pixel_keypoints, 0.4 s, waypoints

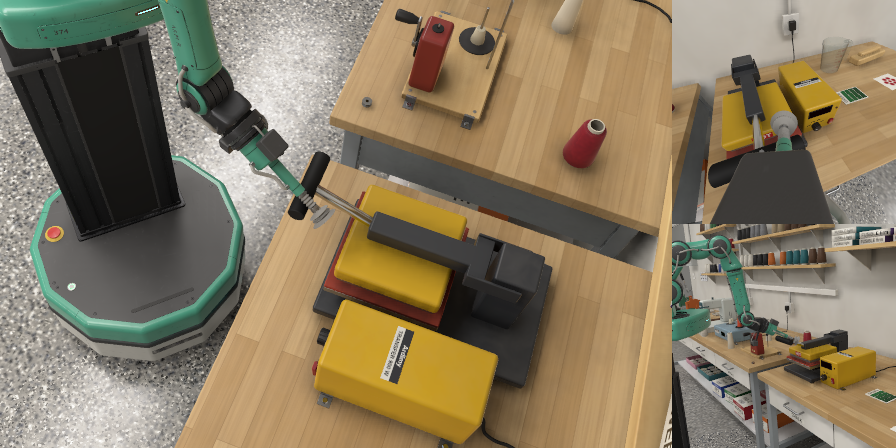R -15 -4 1152, 65 72 24, -60 68 -43, 40. Camera 1206, 8 -49 -87

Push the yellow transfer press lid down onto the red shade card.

R440360455503430465480470464
